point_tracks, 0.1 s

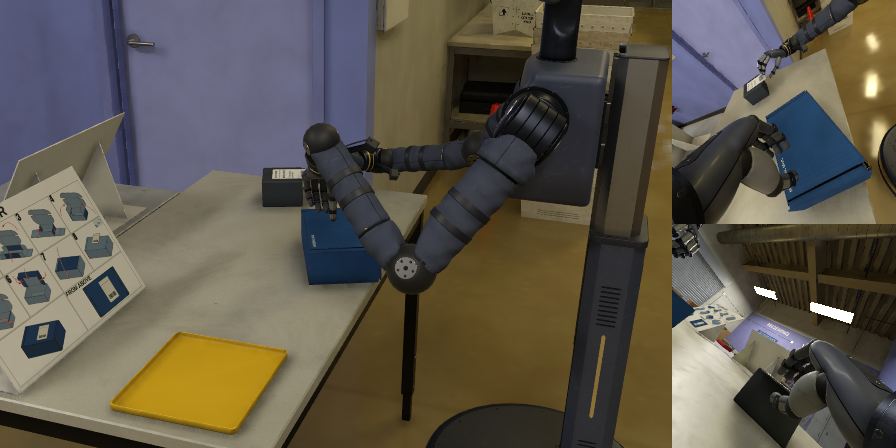R -46 -140 2218, -81 56 -14, -37 -70 -61, 27, tips 15 25 124, 21 68 126, 4 68 126, -13 69 121, -27 71 109. L -9 -30 1755, 8 91 41, 11 40 -91, 32, tips 15 -23 124, 21 -71 125, 4 -71 125, -13 -71 122, -28 -73 109. Base. Camera 1572, 1 -92 -39
0: (353.7, 148.7, 2.235)
1: (321.8, 178.8, 2.233)
2: (315.1, 166.2, 2.203)
3: (0.015, 0.025, 0.124)
4: (0.021, 0.068, 0.126)
5: (0.004, 0.068, 0.126)
6: (-0.013, 0.069, 0.121)
7: (-0.027, 0.071, 0.109)
10: (326.2, 157.8, 1.705)
11: (332.2, 214.1, 1.731)
12: (329.8, 204.9, 1.779)
13: (0.015, -0.023, 0.124)
14: (0.021, -0.071, 0.125)
15: (0.004, -0.071, 0.125)
16: (-0.013, -0.071, 0.122)
17: (-0.028, -0.073, 0.109)
base: (0.000, 0.000, 0.000)

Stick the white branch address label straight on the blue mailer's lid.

0: (347.3, 148.5, 2.234)
1: (315.4, 178.6, 2.232)
2: (308.7, 166.1, 2.203)
3: (0.015, 0.026, 0.125)
10: (326.2, 157.9, 1.706)
11: (332.1, 214.2, 1.731)
12: (329.7, 205.0, 1.779)
13: (0.015, -0.023, 0.125)
15: (0.004, -0.070, 0.125)
